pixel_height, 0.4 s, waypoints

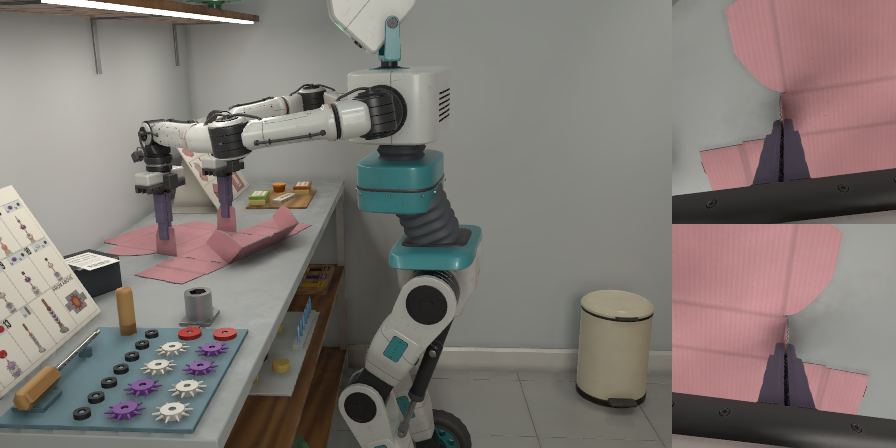R -323 455 1884, 0 100 0, 50 0 87, 2. L -445 455 1672, 0 100 0, 50 0 87, 2. Base. Camera 512, -1 25 97, 100 3 0

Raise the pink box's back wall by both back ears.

R229210062512499522498 L169232062512499523498 B500500500
